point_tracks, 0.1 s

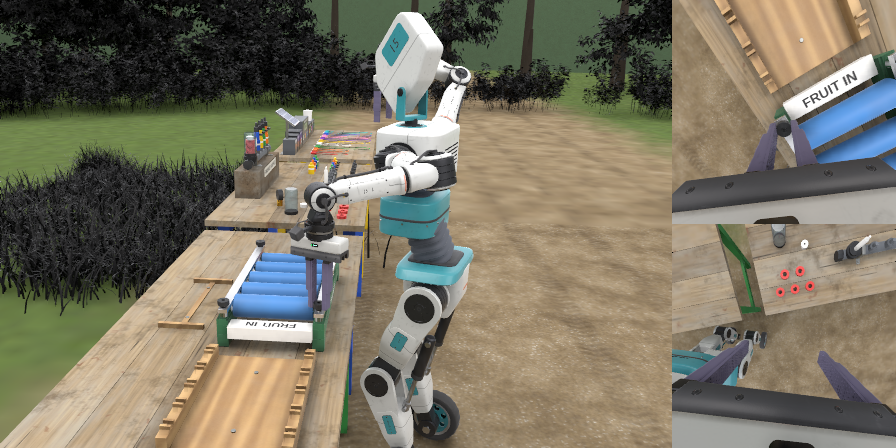R 187 -423 2385, -1 96 29, 41 -26 88, 128. L -40 187 1426, -1 96 29, -89 -14 42, 25. Base. Camera 721, 1 -96 -29
0: (383.2, 85.3, 2.350)
1: (375.5, 118.3, 2.320)
2: (388.2, 114.3, 2.450)
10: (318.4, 254.2, 1.391)
11: (309.9, 299.9, 1.436)
12: (326.6, 303.6, 1.417)
base: (0.000, 0.000, 0.000)

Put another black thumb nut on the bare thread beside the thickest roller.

0: (383.1, 85.3, 2.349)
1: (375.5, 118.3, 2.320)
2: (388.1, 114.3, 2.449)
10: (317.9, 254.7, 1.391)
11: (315.2, 300.8, 1.433)
12: (320.2, 303.7, 1.418)
